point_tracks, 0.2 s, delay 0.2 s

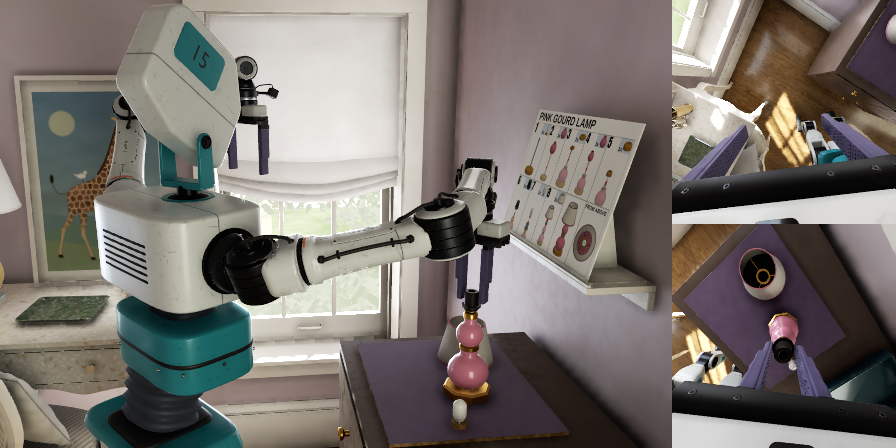R 287 149 1268, 0 97 24, 76 15 -63, 39. L -237 -153 1624, 0 97 24, 70 17 -70, 128. Base. Camera 1544, 0 -97 -25
0: (474.4, 238.9, 1.239)
1: (459.0, 290.6, 1.287)
2: (484.3, 297.0, 1.250)
10: (245.3, 121.3, 1.595)
11: (263.9, 169.3, 1.573)
12: (231.2, 163.4, 1.676)
base: (0.000, 0.000, 0.000)

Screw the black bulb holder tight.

0: (474.4, 238.8, 1.239)
1: (467.2, 292.6, 1.275)
2: (475.7, 294.8, 1.262)
10: (245.1, 121.3, 1.595)
11: (263.8, 169.3, 1.572)
12: (231.1, 163.4, 1.676)
